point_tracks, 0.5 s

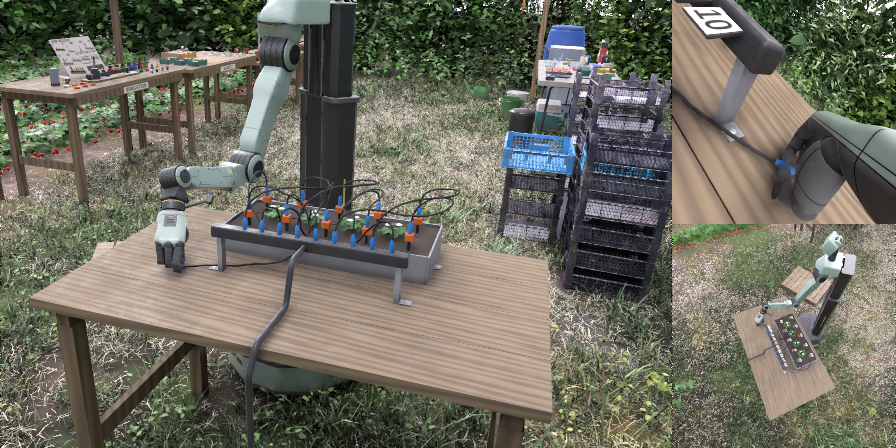R -437 129 1632, -2 94 33, 6 33 -94, 0, tips 22 42 127, 25 66 130, 8 53 83, -14 49 74. Base. Camera 1507, 3 -93 -38
0: (175.0, 228.7, 1.593)
1: (178.5, 267.9, 1.642)
2: (177.1, 270.8, 1.623)
3: (0.022, 0.042, 0.127)
4: (0.025, 0.066, 0.130)
5: (0.008, 0.053, 0.083)
6: (-0.014, 0.049, 0.074)
base: (0.000, 0.000, 0.000)

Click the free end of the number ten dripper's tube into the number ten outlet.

0: (174.9, 226.2, 1.590)
1: (178.4, 265.5, 1.639)
2: (177.0, 268.4, 1.620)
3: (0.025, 0.064, 0.115)
4: (0.029, 0.045, 0.116)
5: (0.008, 0.054, 0.078)
6: (-0.014, 0.051, 0.068)
